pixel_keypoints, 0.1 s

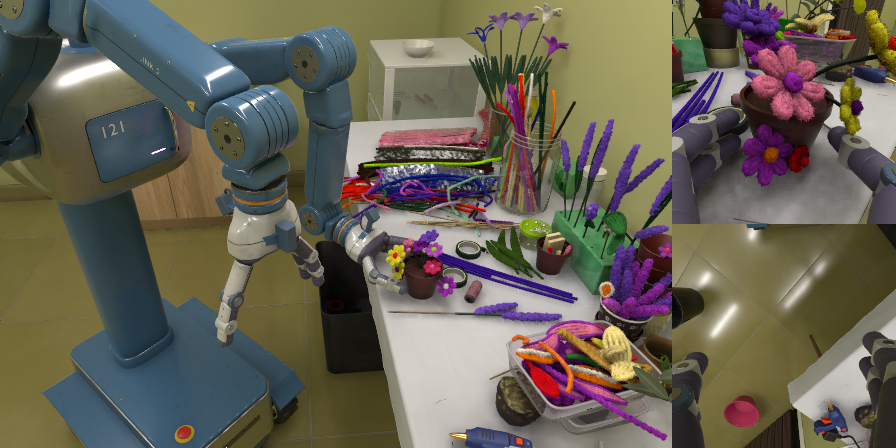R -81 98 610, 1 83 55, 65 -42 63, 126, tips 0 -75 146, 12 74 147, -12 74 147. L 145 95 903, 75 49 -44, -65 43 -63, 74, tips 0 46 146, 12 -45 147, -12 -45 147. Camera 609, -1 -83 -55

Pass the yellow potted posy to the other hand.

R427501501394656523472573499t500512500i500488500m500488500 L526526500564589507586559494t500488500i500512500m500512500
